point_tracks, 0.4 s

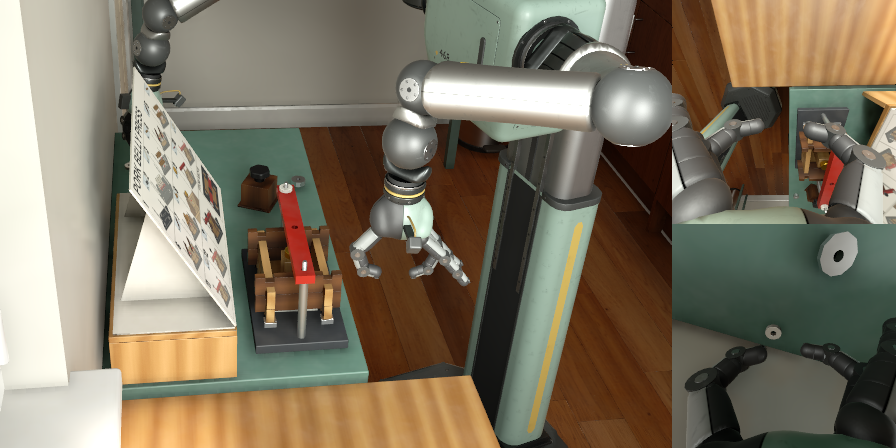R -435 -162 2078, -21 88 41, 63 45 -63, 35, tips 0 -27 129, 23 103 129, 0 25 131, -23 103 129. L 90 80 1448, -6 83 55, -100 -1 -9, 41, tips 0 30 129, 23 -102 129, 0 -29 131, -23 -100 131. Base. Camera 1078, 6 -83 -55
0: (143.5, 97.7, 2.028)
1: (130.2, 144.2, 2.095)
2: (142.6, 154.2, 2.061)
3: (0.000, -0.027, 0.129)
4: (0.023, 0.103, 0.129)
5: (0.000, 0.025, 0.131)
6: (-0.023, 0.103, 0.129)
10: (401.1, 209.1, 1.383)
11: (373.7, 275.3, 1.446)
12: (413.5, 275.4, 1.451)
13: (0.000, 0.030, 0.129)
14: (0.023, -0.102, 0.129)
15: (0.000, -0.029, 0.131)
16: (-0.023, -0.100, 0.131)
base: (0.000, 0.000, 0.000)

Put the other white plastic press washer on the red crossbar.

0: (137.7, 103.3, 2.042)
1: (124.3, 149.2, 2.109)
2: (136.2, 159.4, 2.074)
4: (0.023, 0.102, 0.129)
6: (-0.023, 0.102, 0.129)
10: (401.3, 209.3, 1.382)
11: (373.8, 275.4, 1.446)
12: (413.8, 275.5, 1.451)
13: (0.000, 0.031, 0.129)
16: (-0.023, -0.103, 0.129)
